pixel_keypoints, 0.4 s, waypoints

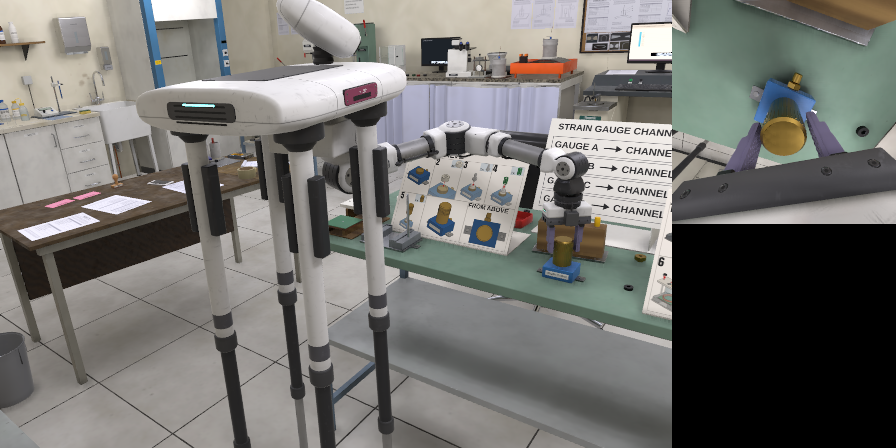R 609 62 1454, 7 93 36, 100 -4 -7, 57. Base. Camera 696, -7 -93 -35

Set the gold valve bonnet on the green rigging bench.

R728469500712526519737538481 B500500500
